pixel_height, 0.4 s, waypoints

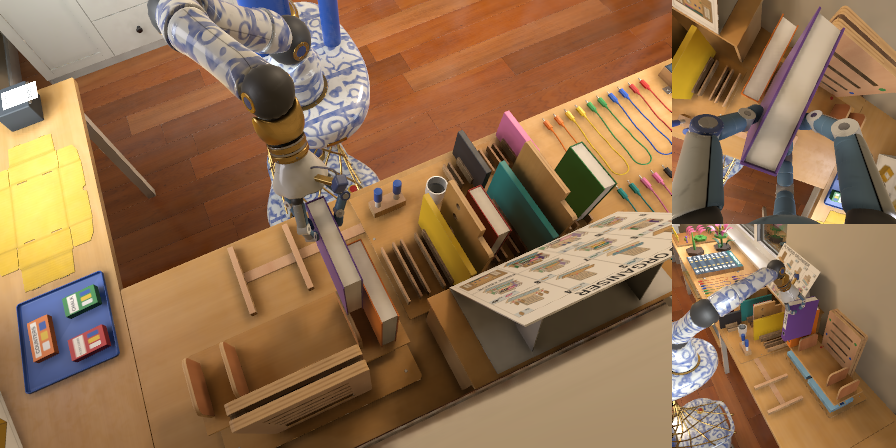R -91 707 325, 18 88 -44, -92 -1 -40, 31, tips 0 -34 146, 14 11 143, -15 11 143. Base. Camera 1129, -8 90 42, 100 9 0

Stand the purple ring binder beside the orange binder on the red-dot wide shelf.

R320226416500500499485t500527488i501482494m497485497 B500500500
